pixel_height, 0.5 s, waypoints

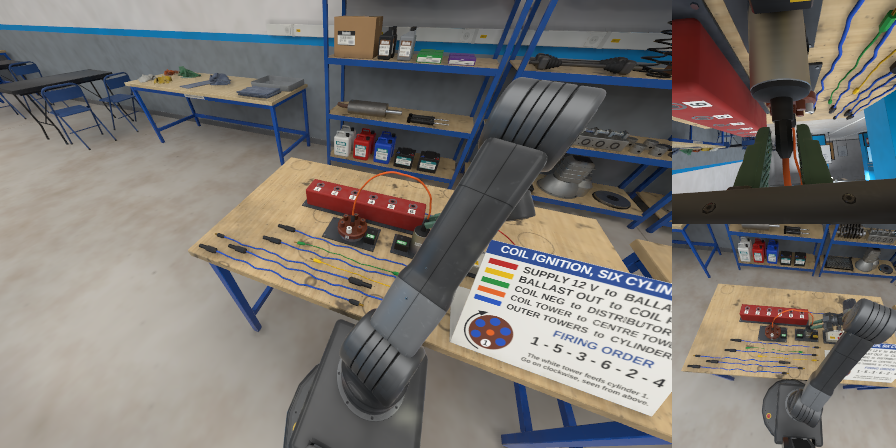R 307 511 532, -77 55 32, -37 0 -93, 21. Base. Head 22 44. Camera 658, 0 70 72, 100 0 0

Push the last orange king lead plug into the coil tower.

R429203182500490500500 B500500500
